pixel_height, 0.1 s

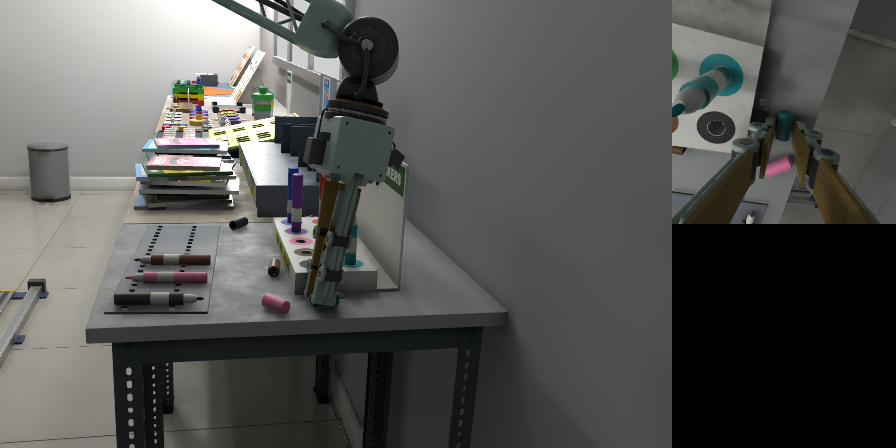R -4 356 931, -16 97 -19, 30 -13 -94, 26. Base. Camera 388, 1 27 96, 100 -4 0

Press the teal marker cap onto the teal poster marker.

R321284032500500500474 B500500500
